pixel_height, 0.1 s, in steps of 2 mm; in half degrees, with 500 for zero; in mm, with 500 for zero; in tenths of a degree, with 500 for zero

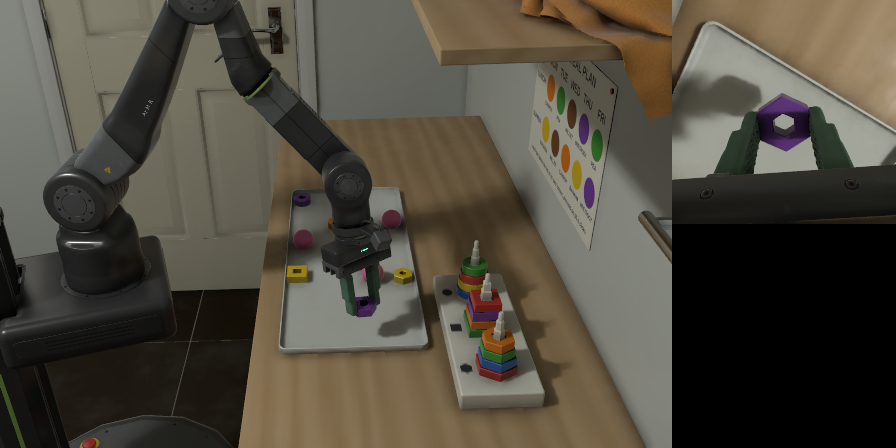R 25 740 1013, 10 98 -14, -81 0 -59, 39. Base. Camera 1619, -1 50 87, 100 3 0

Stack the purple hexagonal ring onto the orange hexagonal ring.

R384294455500491500487
